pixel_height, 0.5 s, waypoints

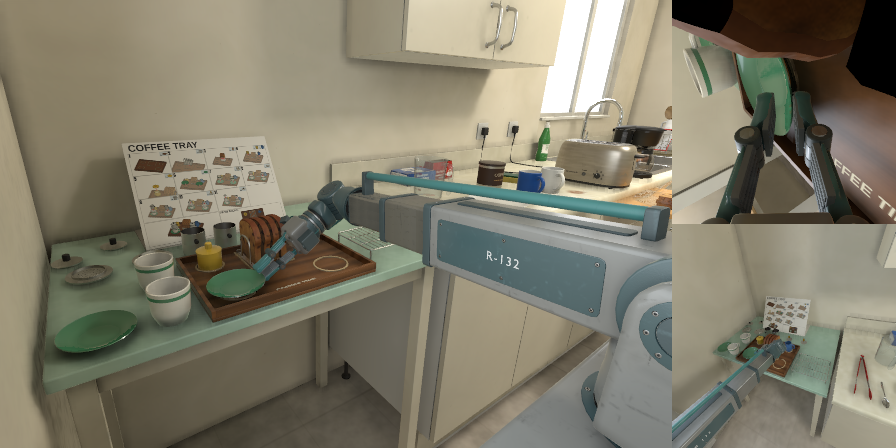R -150 359 732, -68 56 -48, 46 83 32, 14. Base. Camera 398, 0 33 95, 100 -1 0

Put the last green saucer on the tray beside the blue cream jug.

R258245102537494493500 B500500500
